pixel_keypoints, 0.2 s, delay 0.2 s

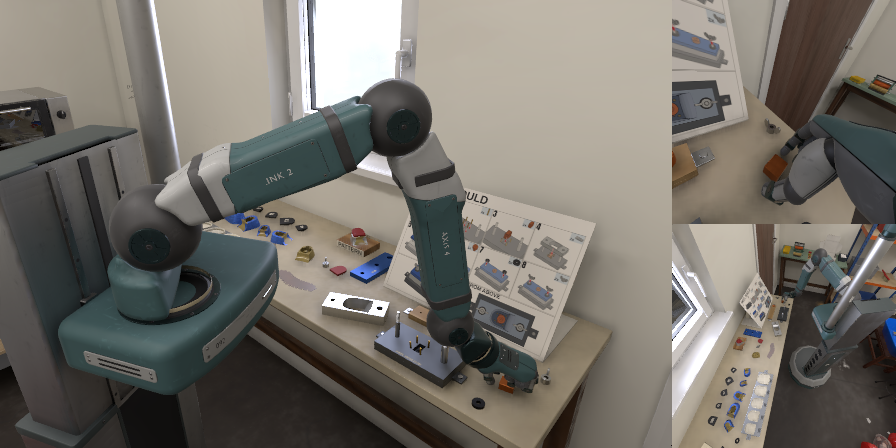R 327 302 903, 14 67 73, 95 12 -30, 29, tips 15 16 125, 15 77 126, 6 44 74. Base. Camera 682, -2 -90 -43

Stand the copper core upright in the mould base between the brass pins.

R669711486655731501683744494t500500500i500500500m500500500 B500500500
